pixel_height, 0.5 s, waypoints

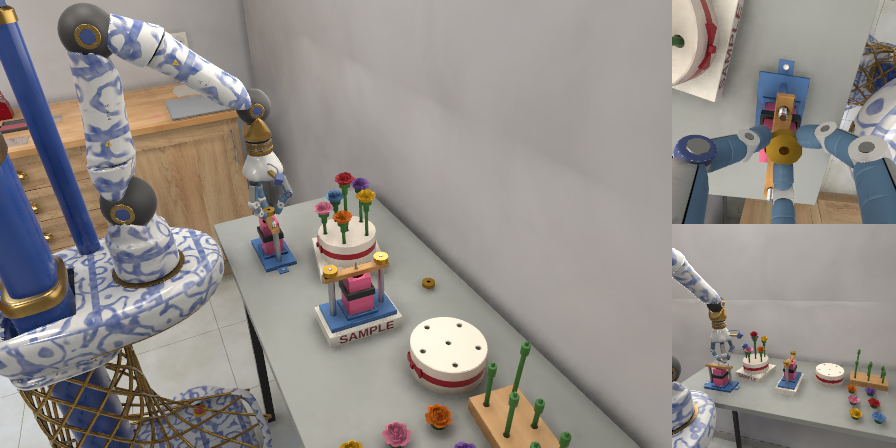R -192 582 1010, 1 100 -1, -100 0 -2, 24, tips 0 -20 146, 18 10 145, -18 9 145. Base. Camera 735, -3 53 85, 100 5 0

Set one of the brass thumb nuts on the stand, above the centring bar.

R269210151500500500485t500508497i492495496m510492495
